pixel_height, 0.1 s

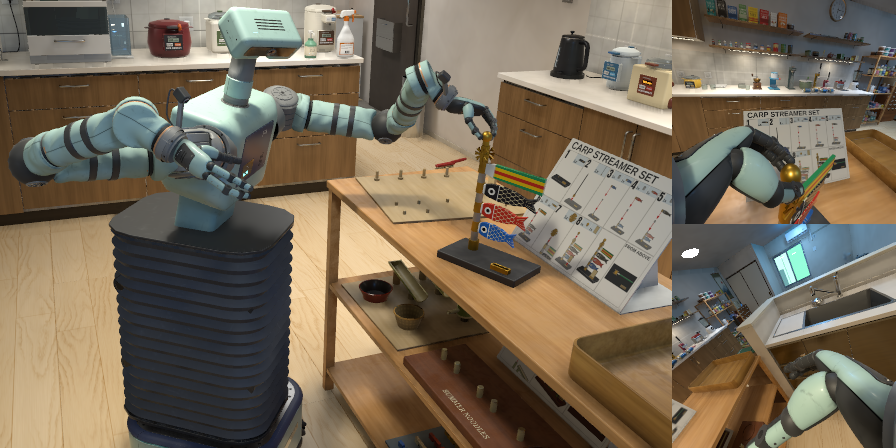R -150 389 1128, 85 39 35, 28 21 -94, 81, tips 13 -10 103, 18 89 104, 3 90 105. L 364 420 1559, 32 66 -68, -90 0 -43, 20, tips 12 -22 105, 20 -55 105, 5 -55 106. Base. Camera 732, 1 39 92, 100 -3 0

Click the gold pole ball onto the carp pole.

R240174342 L485133314500500500485t501497499i500502499m500503500 B500500500
